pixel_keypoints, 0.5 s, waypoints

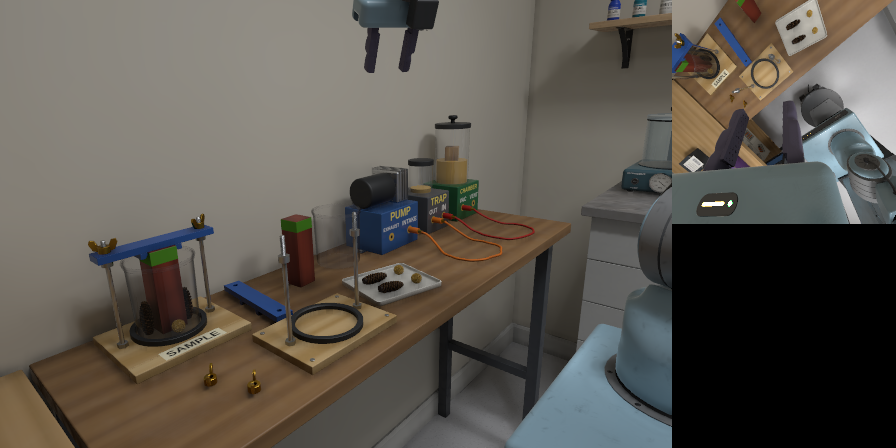R 94 -234 659, -9 76 65, 95 -12 28, 42. Base. Camera 406, -4 -96 -28

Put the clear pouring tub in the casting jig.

R550233668532340665559338642 B500500500
